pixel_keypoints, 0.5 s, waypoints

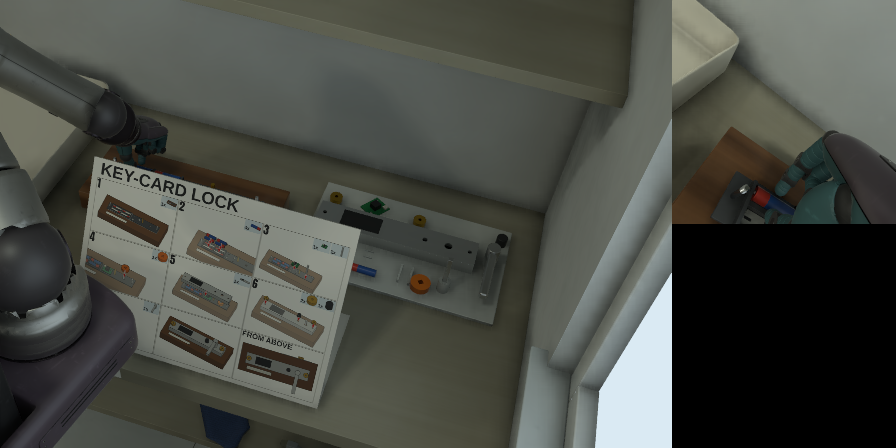R -365 -112 1519, -8 69 72, 30 -67 67, 6, tips 16 32 124, 16 62 126, 7 45 63, -10 43 56, -22 41 51. Base. Camera 1938, 9 -68 -73

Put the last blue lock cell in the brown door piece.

R304312474305398475314383477t500500500i499501500m500499508r500497508l500498506
